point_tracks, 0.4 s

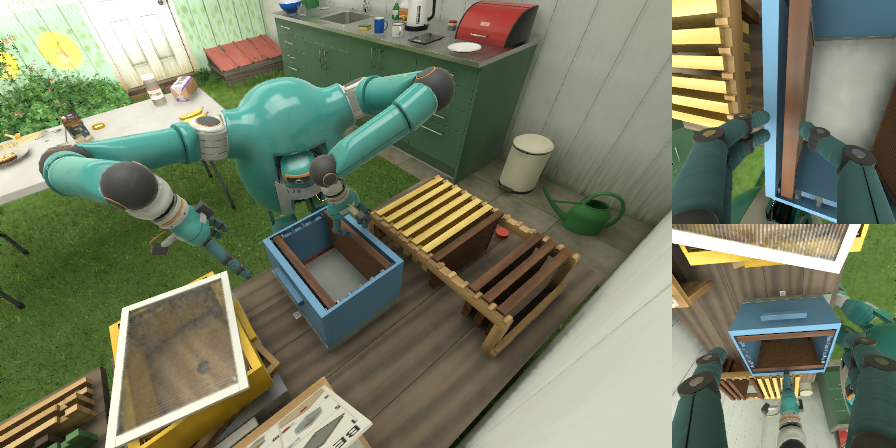R -224 56 638, 38 49 79, -57 -55 61, 126, tips 0 -75 146, 12 74 146, -12 74 146. L 55 10 851, 34 55 76, -75 65 -13, 31, tips 0 25 146, 12 -23 146, -12 -23 147. Base. Camera 1528, -8 -71 -70
0: (186.7, 221.7, 0.544)
1: (242.9, 271.5, 0.593)
2: (218.7, 230.0, 0.683)
3: (0.000, -0.075, 0.146)
4: (0.012, 0.074, 0.146)
5: (-0.012, 0.074, 0.146)
10: (340.6, 201.0, 0.760)
11: (347.8, 232.5, 0.848)
12: (361.0, 220.9, 0.855)
13: (0.000, 0.025, 0.146)
14: (0.012, -0.023, 0.146)
15: (-0.012, -0.023, 0.147)
base: (0.000, 0.000, 0.000)

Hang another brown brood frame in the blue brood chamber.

0: (187.0, 221.5, 0.544)
1: (243.2, 271.4, 0.593)
2: (218.9, 229.8, 0.683)
4: (0.012, 0.074, 0.147)
10: (367.6, 193.3, 0.737)
11: (371.1, 227.7, 0.822)
12: (386.7, 219.4, 0.822)
13: (0.000, 0.023, 0.145)
14: (0.012, -0.022, 0.147)
15: (-0.012, -0.022, 0.147)
